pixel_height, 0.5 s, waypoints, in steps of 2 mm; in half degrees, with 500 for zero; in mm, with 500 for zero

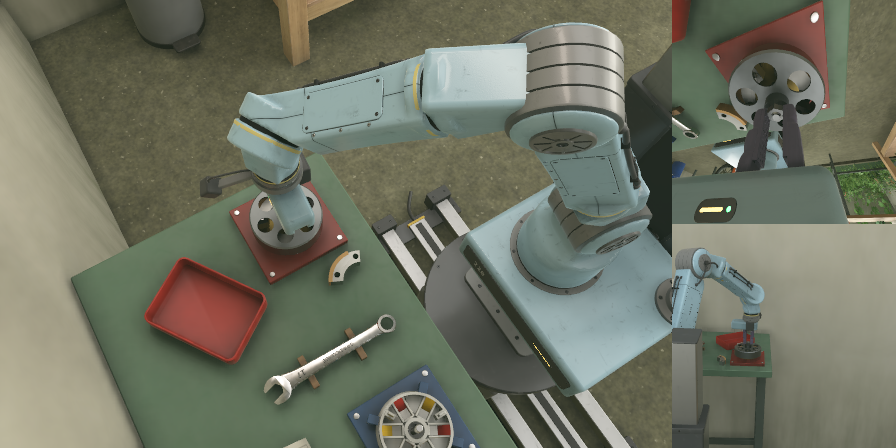R -76 788 374, -1 100 -1, -43 0 90, 17. Camera 1692, 0 92 39, 100 -1 0

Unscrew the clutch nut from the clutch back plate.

R278205452501375501483
